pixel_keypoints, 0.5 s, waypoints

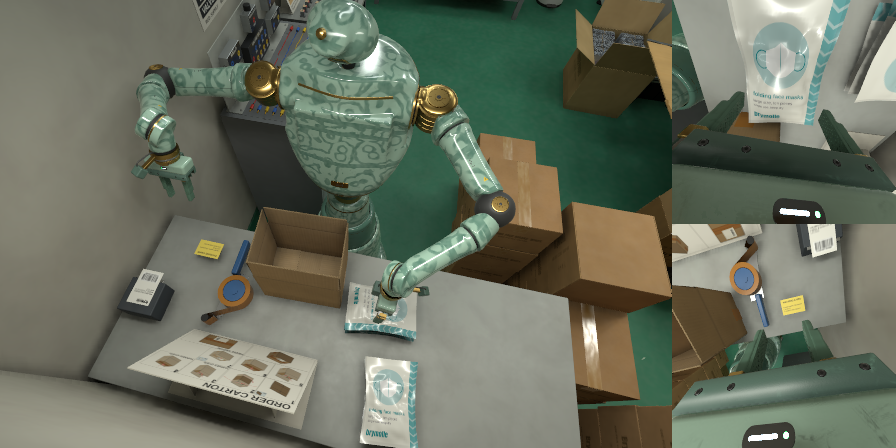R -436 -84 962, -4 69 72, -97 -19 13, 50. L 135 231 1017, -10 47 88, -29 83 -47, 104. Base. Camera 1148, -2 -49 -87

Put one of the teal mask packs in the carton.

R332401500 L547596501544647498547587500 B500500500
